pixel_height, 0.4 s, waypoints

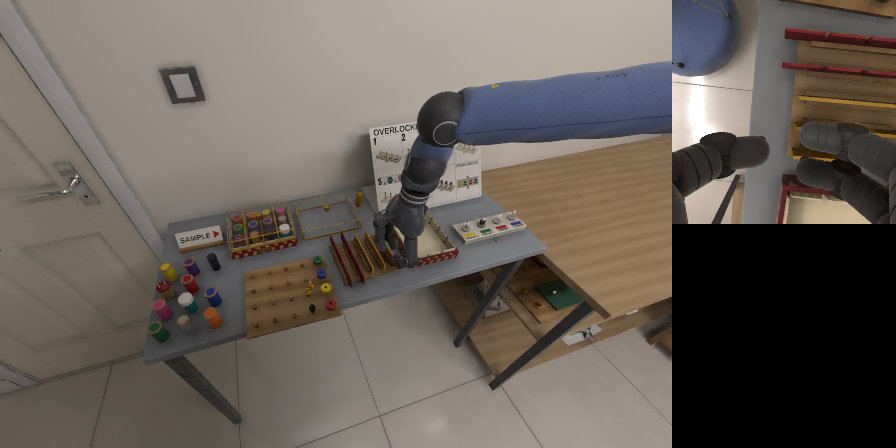R 141 551 466, -13 99 -3, -34 -2 94, 21, tips 0 -23 159, 15 21 160, -15 21 160. Base. Head 4 43. Camera 654, 0 69 73, 100 0 0

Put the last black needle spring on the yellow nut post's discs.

R339278099507453487501t500499500i500500500m500500500 B500500500 E500500
